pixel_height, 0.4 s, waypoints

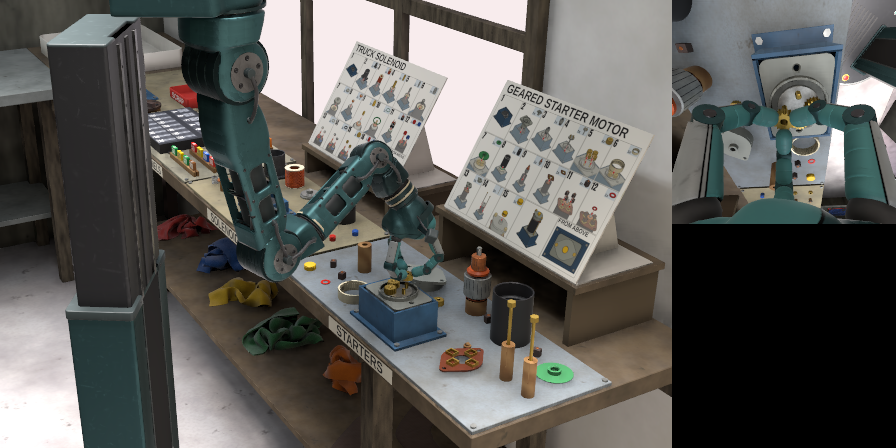R 133 848 1693, 0 100 0, -99 0 12, 16, tips 0 -16 137, 14 8 137, -15 9 137. Base. Camera 951, 0 40 92, 100 0 0

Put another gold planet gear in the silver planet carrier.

R406275101501501498485t500506497i495496496m507493494 B500500500
